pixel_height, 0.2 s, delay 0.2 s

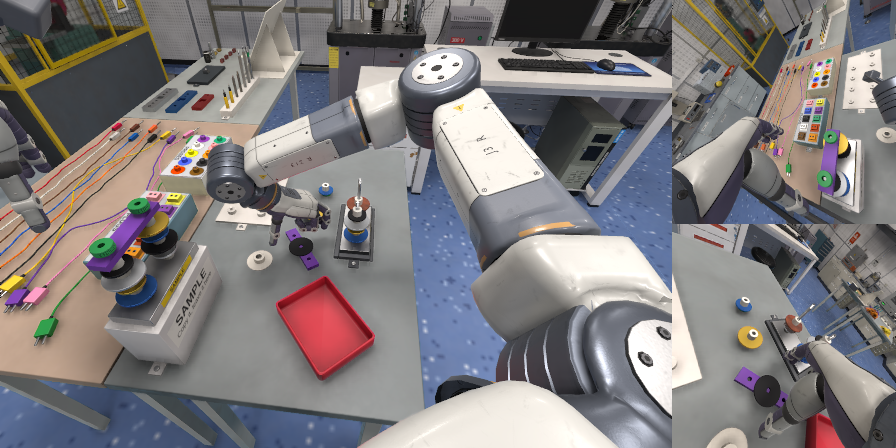R -79 477 463, 0 100 0, 87 -1 49, 96, tips 16 -12 123, 23 104 125, 6 103 125, -10 40 66, -21 39 59. L -327 210 267, 0 100 0, 58 0 -81, 96, tips 15 12 123, 21 -106 124, 4 -106 125, -13 -107 122, -28 -104 102. Base. Head -36 45. Camera 538, 0 70 71, 100 0 0

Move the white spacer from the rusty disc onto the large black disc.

R299226073500500500481t499514501i500489501m500490500r500500499l501501500 B500500500
